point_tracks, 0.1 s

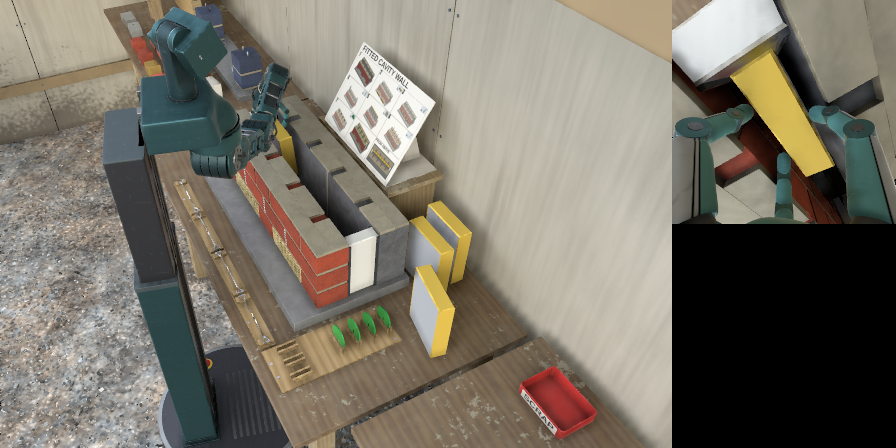R -221 -336 2162, 11 68 72, 84 32 -44, 76, tips 0 -49 152, 37 21 155, -41 23 153. Base. Camera 2245, 0 -73 -68
0: (264.8, 97.9, 2.076)
1: (260.7, 123.0, 2.183)
2: (282.6, 130.0, 2.141)
3: (0.000, -0.049, 0.152)
4: (0.037, 0.021, 0.155)
5: (-0.041, 0.023, 0.153)
base: (0.000, 0.000, 0.000)

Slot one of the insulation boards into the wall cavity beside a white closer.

0: (265.1, 97.7, 2.075)
1: (260.9, 122.8, 2.183)
2: (282.8, 129.8, 2.141)
4: (0.034, 0.020, 0.155)
5: (-0.043, 0.025, 0.152)
